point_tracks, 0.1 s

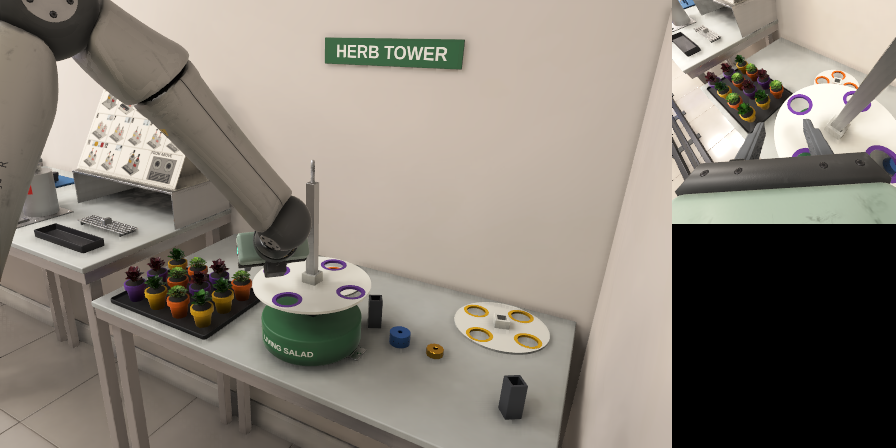R -128 70 852, -25 32 91, 95 -9 29, 54. Base. Camera 560, 2 -94 -35
0: (273.1, 242.7, 0.743)
1: (244.0, 263.7, 0.842)
2: (284.7, 259.2, 0.863)
base: (0.000, 0.000, 0.000)

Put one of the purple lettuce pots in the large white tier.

0: (241.1, 236.6, 0.769)
1: (214.5, 264.3, 0.862)
2: (257.9, 259.0, 0.887)
